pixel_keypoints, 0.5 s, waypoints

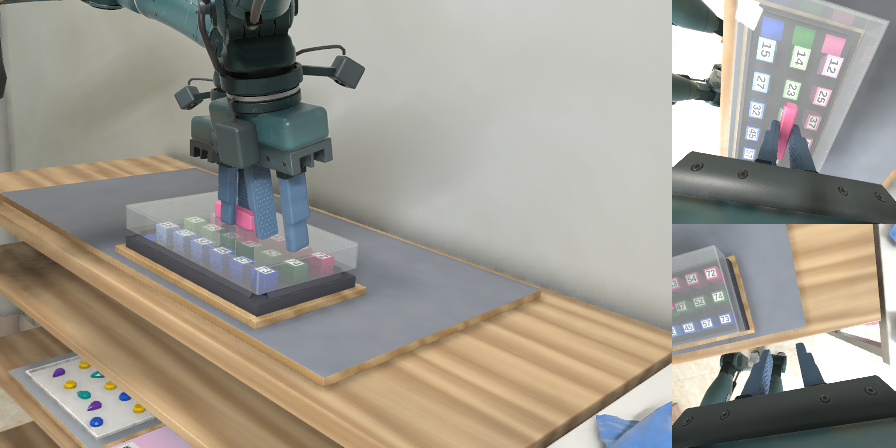R -51 6 700, 8 91 42, 69 25 -68, 34. L -124 -14 944, -7 95 29, 72 -16 68, 15. Base. Camera 358, 6 -96 -29

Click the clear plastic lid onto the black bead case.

R429321500 L403355504406494499394497510
